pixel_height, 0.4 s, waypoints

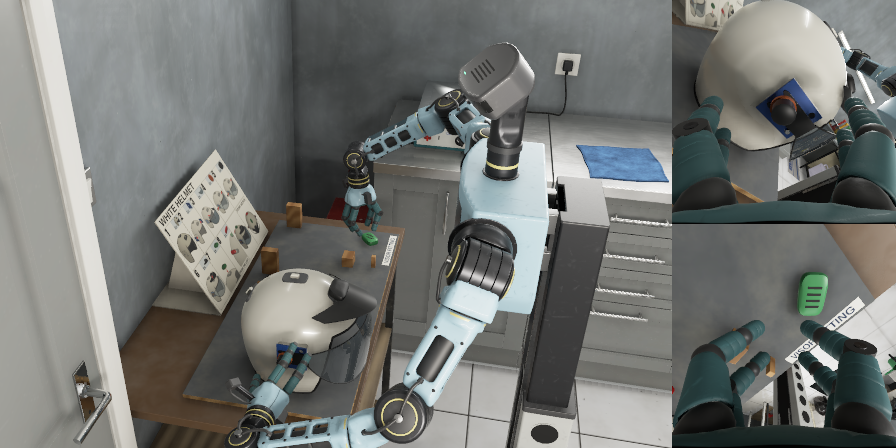R 88 1100 1798, 11 99 -7, 87 -6 49, 33, tips 19 -26 132, 19 24 132, -19 23 132, -19 -23 132. L -106 1049 1145, 22 0 97, 61 -78 -14, 112, tips 19 66 131, 19 -66 131, -19 -66 131, -19 66 131. Base. Camera 1189, 0 52 85, 100 -1 0

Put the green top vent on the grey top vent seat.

R369217097507503509513t500494500i500508500m500508499r500492500 L280368140500500500500t500499501i500500500m500500500r500500500 B500500500
